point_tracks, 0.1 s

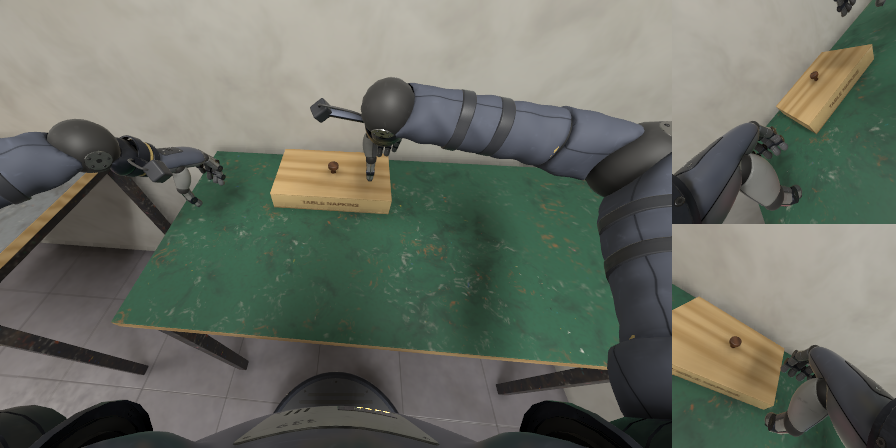R 82 -138 556, 2 55 84, 22 -82 53, 63, tips 15 7 124, 21 86 126, 4 86 125, -13 86 121, -28 89 109. L -290 -77 562, 4 55 83, -44 76 -48, 54, tips 15 -12 125, 21 -81 125, 4 -82 125, -13 -82 121, -28 -84 109. Base. Head 0 52. Camera 557, 0 -61 -79
0: (378.4, 112.5, 0.456)
1: (368.9, 174.9, 0.534)
2: (374.0, 149.5, 0.579)
3: (0.015, 0.007, 0.124)
4: (0.021, 0.086, 0.126)
5: (0.004, 0.086, 0.125)
6: (-0.013, 0.086, 0.121)
7: (-0.028, 0.089, 0.109)
10: (177.3, 146.4, 0.462)
11: (195.8, 200.9, 0.544)
12: (218.2, 178.2, 0.580)
13: (0.015, -0.012, 0.125)
14: (0.021, -0.081, 0.125)
15: (0.004, -0.082, 0.125)
16: (-0.013, -0.082, 0.121)
17: (-0.028, -0.084, 0.109)
base: (0.000, 0.000, 0.000)
head: (0.001, 0.908)

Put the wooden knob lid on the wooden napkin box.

done
